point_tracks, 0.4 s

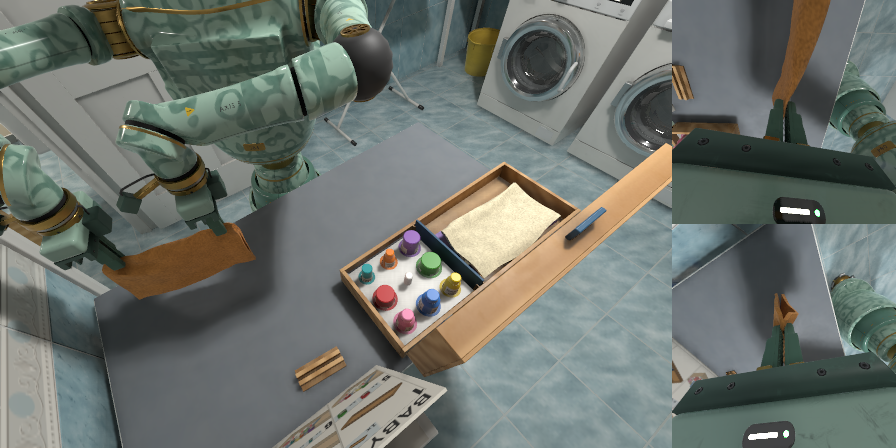R -390 64 545, 9 59 80, -37 -72 58, 5. L -218 4 571, 9 59 81, -38 -73 57, 5. Base. Camera 1422, -8 -58 -81
0: (60.4, 218.1, 0.449)
1: (114.5, 264.7, 0.538)
2: (115.1, 253.7, 0.552)
10: (186.9, 180.3, 0.475)
11: (216.4, 220.6, 0.578)
12: (218.6, 230.3, 0.564)
base: (0.000, 0.000, 0.000)

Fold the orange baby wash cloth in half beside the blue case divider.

0: (90.6, 180.9, 0.468)
1: (136.6, 232.3, 0.556)
2: (139.1, 223.8, 0.568)
10: (210.1, 162.7, 0.472)
11: (237.4, 207.5, 0.574)
12: (237.3, 216.6, 0.561)
